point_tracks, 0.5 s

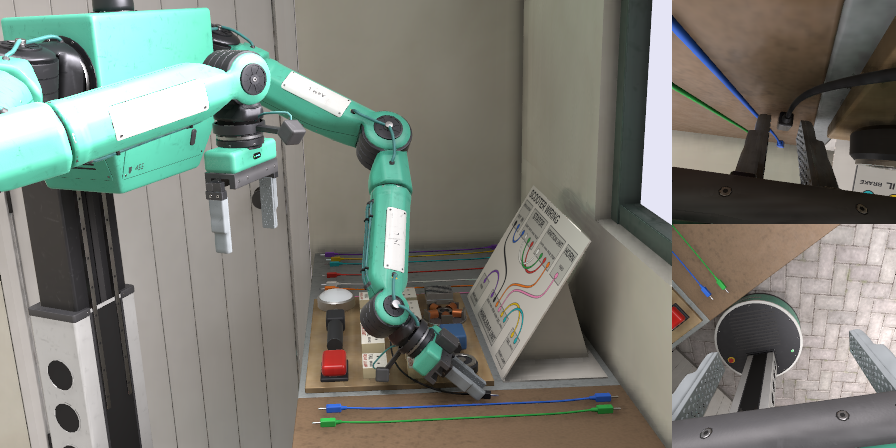R -121 10 1069, 5 96 28, -43 27 -86, 110. L 248 288 1369, 78 62 0, 22 -28 93, 24. Base. Camera 671, -5 -96 -27
0: (239.6, 143.9, 1.036)
1: (270.2, 217.7, 1.125)
2: (220.5, 244.0, 1.013)
10: (422.7, 344.2, 1.369)
11: (476.7, 380.7, 1.390)
12: (475.3, 392.7, 1.349)
base: (0.000, 0.000, 0.000)

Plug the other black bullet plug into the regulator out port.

0: (239.4, 143.8, 1.036)
1: (270.1, 217.6, 1.125)
2: (220.3, 243.8, 1.013)
10: (422.5, 347.4, 1.371)
11: (476.4, 383.9, 1.392)
12: (475.0, 395.9, 1.351)
